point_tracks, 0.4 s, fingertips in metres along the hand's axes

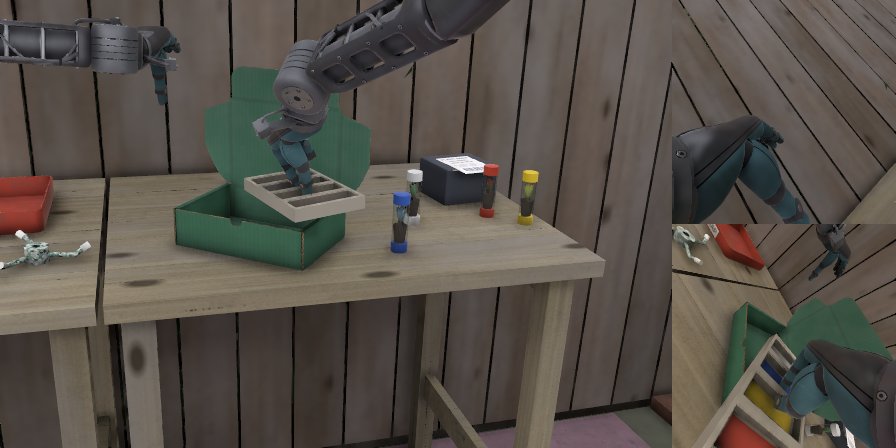R -51 -58 1123, 27 82 51, -51 -33 80, 1, tips 15 35 124, 16 57 126, 7 45 63, -10 43 56. L -313 -282 1360, 4 43 90, -8 90 -43, 96, tips 15 12 123, 21 -106 124, 4 -106 125, -13 -107 122. Base. Camera 458, 3 -94 -34
0: (277.9, 115.8, 1.062)
1: (304.9, 187.5, 1.115)
2: (298.6, 183.7, 1.131)
3 thumb: (0.015, 0.035, 0.124)
4 index: (0.016, 0.057, 0.126)
5 middle: (0.007, 0.045, 0.063)
6 ring: (-0.010, 0.043, 0.056)
10: (149.2, 28.3, 1.252)
11: (161.1, 97.3, 1.335)
12: (172.3, 46.7, 1.385)
13 thumb: (0.015, 0.012, 0.123)
14 index: (0.021, -0.106, 0.124)
15 middle: (0.004, -0.106, 0.125)
16 ring: (-0.013, -0.107, 0.122)
base: (0.000, 0.000, 0.000)

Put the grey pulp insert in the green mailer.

0: (253.5, 115.3, 1.092)
1: (277.3, 182.9, 1.155)
2: (268.5, 180.1, 1.167)
3 thumb: (0.017, 0.054, 0.118)
4 index: (0.019, 0.038, 0.119)
5 middle: (0.006, 0.045, 0.063)
10: (149.1, 28.3, 1.252)
11: (161.0, 97.3, 1.335)
12: (172.2, 46.7, 1.385)
